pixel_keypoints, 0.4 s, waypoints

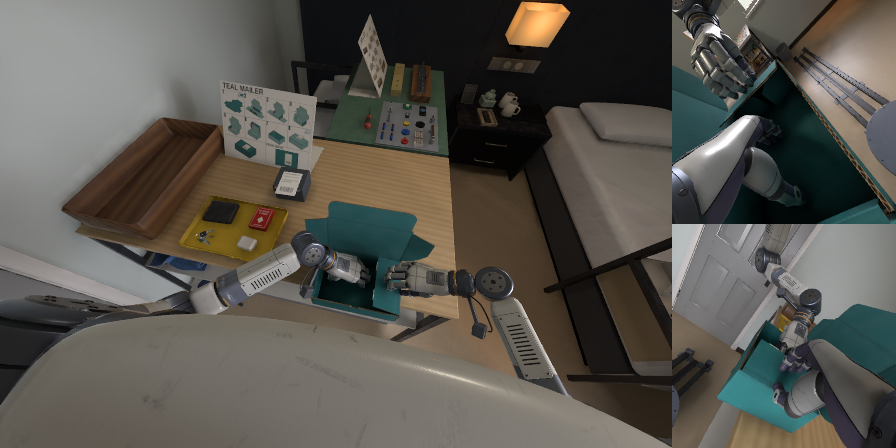R 176 184 636, -39 41 82, -89 -41 -21, 26, tips 19 37 118, 21 75 125, 4 82 125, -12 89 122, -28 90 108. L 34 181 725, 3 47 88, -98 -16 12, 87, tips 14 5 124, 19 -97 125, 4 -97 125, -13 -99 122, -27 -98 106. Base. Head 11 57. Camera 1603, 0 -54 -84

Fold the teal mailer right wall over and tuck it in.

R579584556567605550544593552t493467506i501502501m500496501r500489500l500489501 L508570527493582520522590524t501498500i501499500m500499501r500500500l499498500
